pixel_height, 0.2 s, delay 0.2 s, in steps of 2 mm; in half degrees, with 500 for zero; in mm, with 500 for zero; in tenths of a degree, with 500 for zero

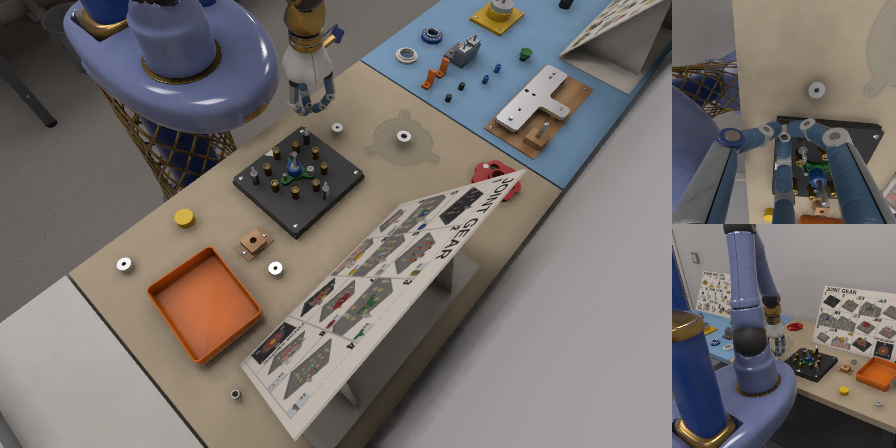R -39 590 595, 0 100 1, 38 1 -93, 9, tips 0 -12 146, 12 6 146, -10 6 146. Base. Camera 1517, 3 88 47, 100 -3 0

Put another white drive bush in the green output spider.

R291125475501498503491t500504498i494497497m506497497 B500500500
